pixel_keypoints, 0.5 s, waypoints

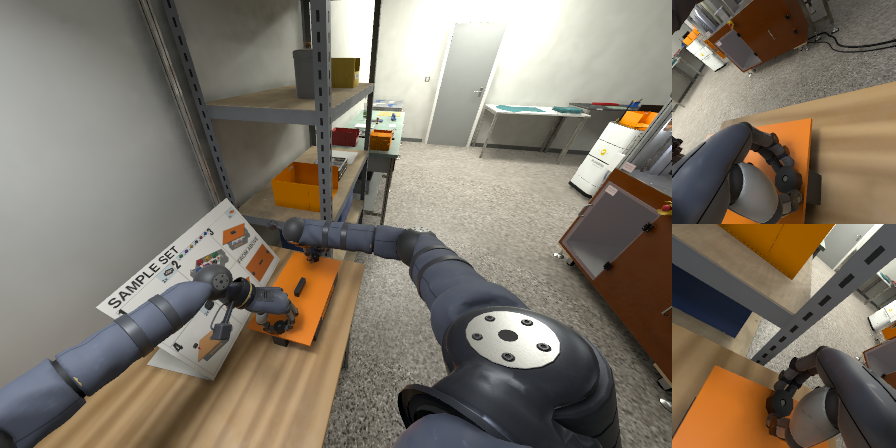R -77 115 800, -1 81 59, 44 -53 73, 25, tips 16 27 124, 23 66 125, 6 67 125, -10 42 57, -22 42 52. L -149 268 588, 0 81 59, -96 17 -24, 25, tips 15 -27 124, 24 -67 125, 6 -68 125, -10 -42 57, -22 -41 51. Base. Head -41 36. Camera 637, 0 -81 -59

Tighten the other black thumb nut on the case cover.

R476507498475550508481544489t501511497i499494498m500494497r500500500l500500500 L435610497438651507449651487t500486496i499506499m500506498r500499499l500499499 B500500500
